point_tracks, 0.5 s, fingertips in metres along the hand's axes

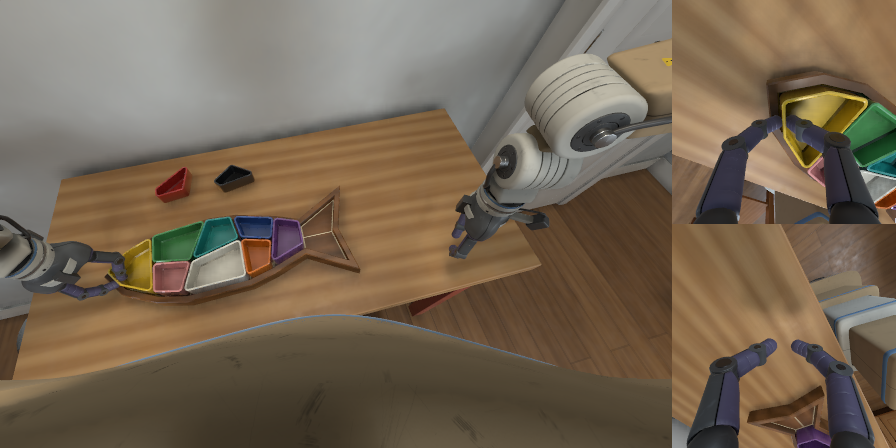R 235 32 534, 0 45 89, -35 84 -42, 16, tips 0 -16 146, 0 16 147. L -439 112 543, 6 38 92, 59 -76 27, 2, tips 0 9 146, 0 -9 146. Base. Head 0 63. Camera 1449, 0 -45 -89
0: (485.1, 208.9, 0.426)
1: (456.4, 231.5, 0.541)
2: (453.4, 247.3, 0.526)
3 thumb: (0.000, -0.016, 0.146)
4 index: (0.000, 0.016, 0.147)
10: (53.8, 264.8, 0.433)
11: (119.4, 274.6, 0.546)
12: (110.4, 283.6, 0.540)
13 thumb: (0.000, 0.009, 0.146)
14 index: (0.000, -0.009, 0.146)
base: (0.000, 0.000, 0.000)
head: (-0.001, 1.098)

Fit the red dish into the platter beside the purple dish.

0: (485.1, 208.9, 0.426)
1: (456.3, 231.5, 0.541)
2: (453.4, 247.3, 0.526)
3 thumb: (0.000, -0.017, 0.146)
10: (50.2, 263.5, 0.427)
11: (119.9, 270.9, 0.543)
12: (105.5, 285.4, 0.533)
13 thumb: (0.000, 0.016, 0.146)
14 index: (0.000, -0.016, 0.147)
